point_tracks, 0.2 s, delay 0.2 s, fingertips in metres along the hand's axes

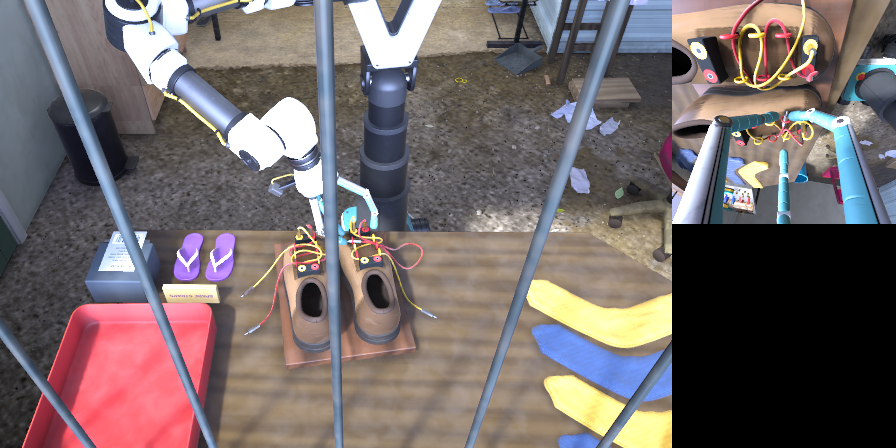R 20 22 1244, 37 69 63, 37 -73 58, 48, tips 0 -16 200, 13 7 199, -52 30 200. Base. Camera 1835, -2 -69 -72
0: (322.9, 192.2, 1.169)
1: (338.6, 245.4, 1.225)
2: (350.4, 221.5, 1.264)
3 thumb: (0.000, -0.016, 0.200)
4 index: (0.013, 0.007, 0.199)
5 middle: (-0.052, 0.030, 0.200)
base: (0.000, 0.000, 0.000)

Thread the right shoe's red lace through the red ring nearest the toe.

0: (327.9, 195.5, 1.186)
1: (339.4, 249.1, 1.241)
2: (355.4, 226.9, 1.277)
3 thumb: (0.000, -0.015, 0.200)
4 index: (0.014, 0.007, 0.200)
5 middle: (-0.052, 0.030, 0.199)
